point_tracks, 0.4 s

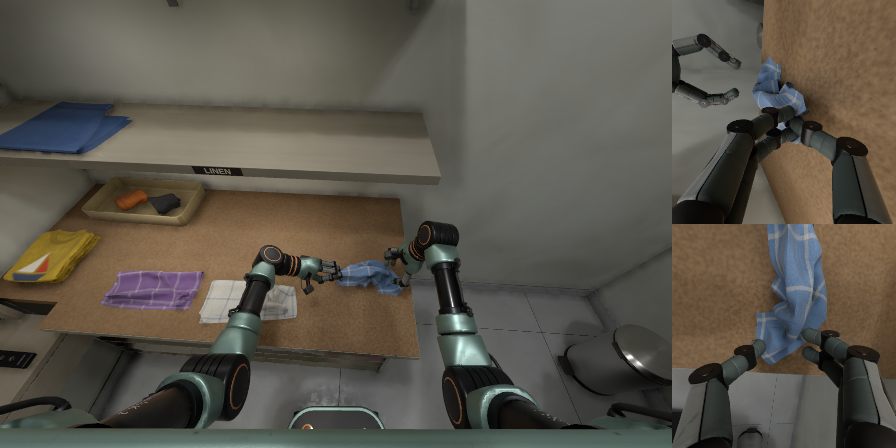R 178 147 791, -27 50 82, -12 -86 49, 40, tips 0 -29 145, 12 28 146, -12 28 146. L 10 161 809, 84 25 48, -52 60 60, 0, tips 0 15 143, 12 3 145, -12 9 141. Base. Head 0 50. Camera 1593, 0 -64 -77
0: (411.6, 254.8, 0.693)
1: (394.1, 279.5, 0.777)
2: (389.6, 261.2, 0.806)
3: (0.000, -0.029, 0.145)
4: (0.012, 0.028, 0.146)
5: (-0.012, 0.028, 0.146)
10: (304.2, 267.4, 0.751)
11: (336.4, 275.1, 0.815)
12: (339.7, 272.0, 0.803)
13: (0.000, 0.015, 0.143)
14: (0.012, 0.003, 0.145)
15: (-0.012, 0.009, 0.141)
base: (0.000, 0.000, 0.000)
head: (0.002, 0.871)

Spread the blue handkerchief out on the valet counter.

0: (411.6, 255.0, 0.692)
1: (394.1, 279.8, 0.776)
2: (389.6, 261.2, 0.806)
3: (0.000, -0.030, 0.146)
4: (0.012, 0.029, 0.147)
10: (308.2, 266.8, 0.752)
11: (340.2, 275.2, 0.814)
12: (343.5, 272.2, 0.802)
13: (0.000, -0.003, 0.134)
14: (0.012, 0.019, 0.136)
15: (-0.012, 0.017, 0.136)
base: (0.000, 0.000, 0.022)
